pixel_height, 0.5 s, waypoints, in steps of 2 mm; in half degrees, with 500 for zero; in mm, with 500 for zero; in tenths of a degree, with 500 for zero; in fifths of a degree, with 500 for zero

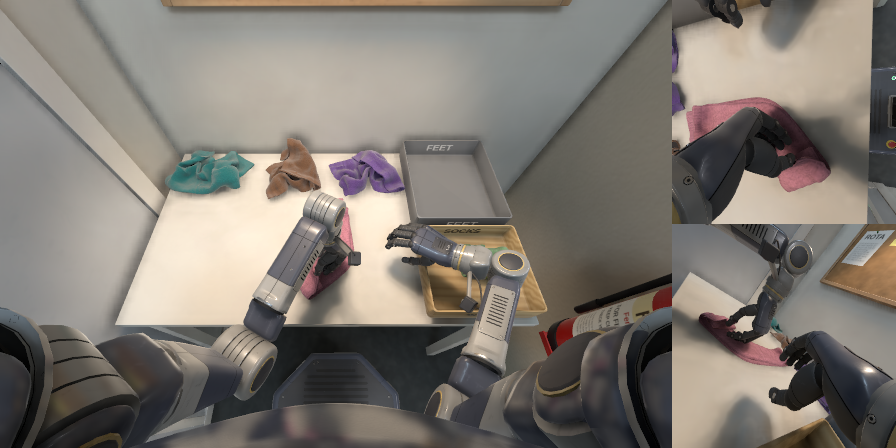R 158 625 305, -50 82 29, -71 -57 42, 45, tips 15 16 124, 21 77 125, 4 77 125, -12 77 121, -28 79 109. L -37 676 275, -47 81 -34, -66 -59 -47, 12, tips 15 -33 125, 21 -60 125, 4 -60 126, -12 -61 121, -28 -63 109. Base. Head 0 58. Camera 1508, 0 85 53, 100 0 0

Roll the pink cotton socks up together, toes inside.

R397251441500500500501t500500500i499500501m500500500r500500500l500500500 L331263416531500457504t500502500i500498500m500499500r500498500l500498500 B500500500
